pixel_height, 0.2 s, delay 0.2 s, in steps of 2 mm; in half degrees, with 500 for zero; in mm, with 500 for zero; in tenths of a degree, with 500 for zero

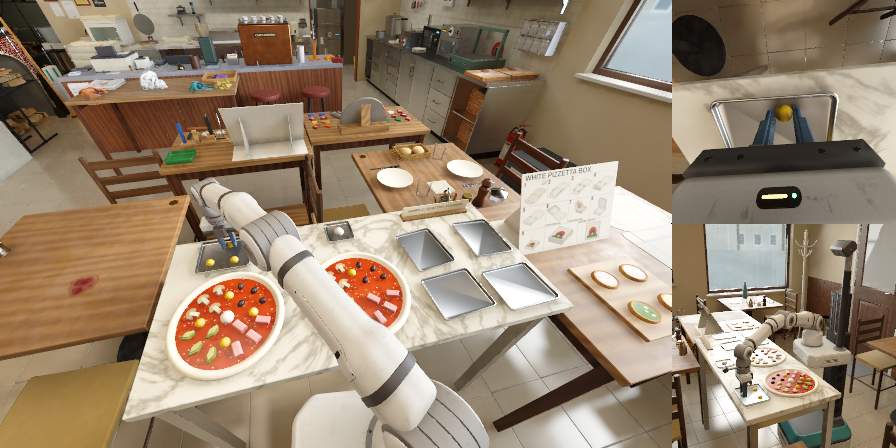R -375 659 618, 0 100 1, 97 0 22, 25. Base. Camera 1535, 0 67 74, 100 0 0

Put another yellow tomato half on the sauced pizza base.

R227238452500500500499 B500500500
